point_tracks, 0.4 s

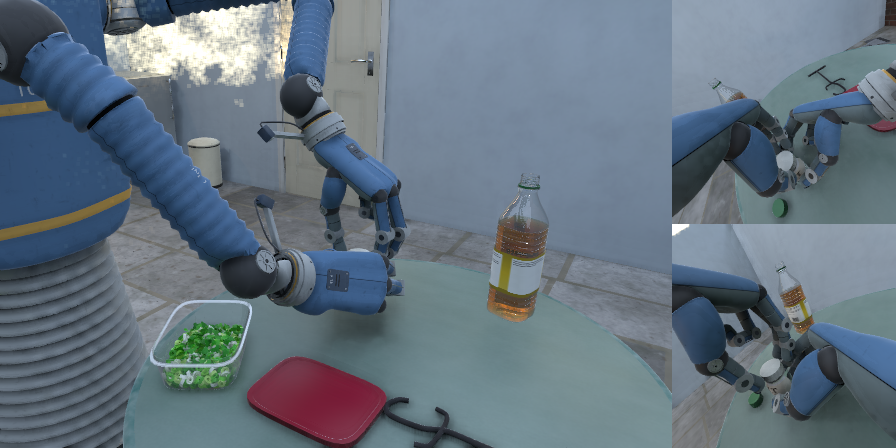R 43 110 997, 10 22 97, 99 5 -11, 47, tips 26 37 198, 42 110 200, 11 111 199, -19 69 90. L 43 50 981, -2 93 36, -88 -18 43, 51, tips 27 -36 198, 42 -113 199, 11 -113 199, -19 -65 98. Camera 1233, 1 -93 -36
0: (353.2, 271.3, 0.881)
1: (339.8, 278.1, 1.001)
2: (374.1, 280.3, 0.994)
3: (0.026, 0.037, 0.198)
4: (0.042, 0.110, 0.200)
5: (0.011, 0.111, 0.199)
6: (-0.019, 0.069, 0.090)
10: (359.5, 189.3, 0.938)
11: (341.1, 245.0, 0.997)
12: (374.4, 252.6, 0.966)
13: (0.027, -0.036, 0.198)
14: (0.042, -0.113, 0.199)
15: (0.011, -0.113, 0.199)
16: (-0.019, -0.065, 0.098)

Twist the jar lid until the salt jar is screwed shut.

0: (353.2, 271.4, 0.881)
1: (343.6, 278.5, 1.000)
2: (370.2, 280.1, 0.995)
3: (0.029, 0.061, 0.192)
4: (0.041, 0.098, 0.197)
5: (0.010, 0.099, 0.196)
10: (359.3, 189.1, 0.938)
11: (340.0, 245.4, 0.995)
12: (375.0, 251.9, 0.968)
13: (0.026, -0.035, 0.198)
14: (0.042, -0.112, 0.199)
15: (0.011, -0.114, 0.199)
16: (-0.019, -0.064, 0.105)
